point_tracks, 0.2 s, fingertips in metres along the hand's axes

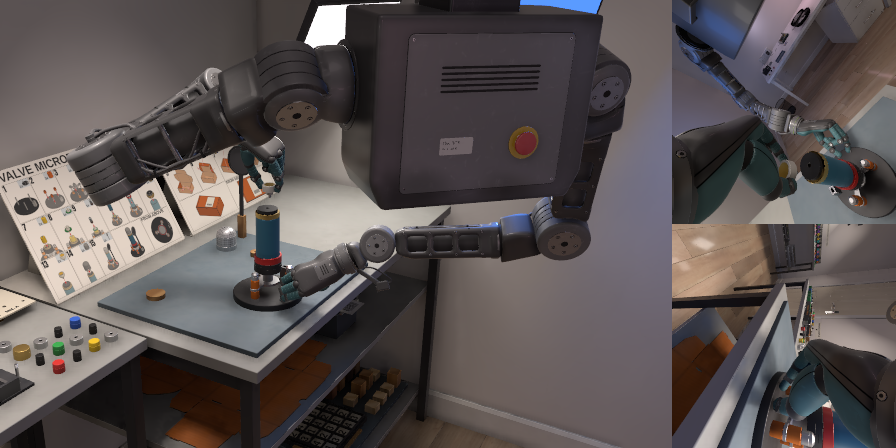R -97 149 1529, -60 37 71, -68 23 -70, 5, tips 14 33 124, 15 61 125, 6 44 74, -10 40 66. L -138 -80 1506, 13 77 63, -88 -20 43, 14, tips 15 -27 125, 15 -66 125, 6 -45 63, -10 -43 56. Base. Camera 738, 3 -93 -37
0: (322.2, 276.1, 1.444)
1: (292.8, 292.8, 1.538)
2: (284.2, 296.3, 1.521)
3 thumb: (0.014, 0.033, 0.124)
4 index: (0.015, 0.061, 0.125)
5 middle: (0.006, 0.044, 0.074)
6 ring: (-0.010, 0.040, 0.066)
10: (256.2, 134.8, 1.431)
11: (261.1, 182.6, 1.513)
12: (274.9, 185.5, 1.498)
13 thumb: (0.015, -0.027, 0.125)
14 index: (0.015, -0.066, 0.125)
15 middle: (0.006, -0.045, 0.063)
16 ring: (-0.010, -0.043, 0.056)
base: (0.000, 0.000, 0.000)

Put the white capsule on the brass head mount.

0: (324.1, 281.1, 1.449)
1: (294.8, 298.8, 1.542)
2: (287.9, 301.8, 1.528)
3 thumb: (0.022, 0.038, 0.123)
4 index: (0.018, 0.049, 0.121)
10: (253.7, 139.4, 1.420)
11: (262.7, 188.3, 1.499)
12: (270.7, 190.1, 1.489)
13 thumb: (0.015, -0.038, 0.122)
14 index: (0.017, -0.055, 0.122)
16 ring: (-0.010, -0.042, 0.056)
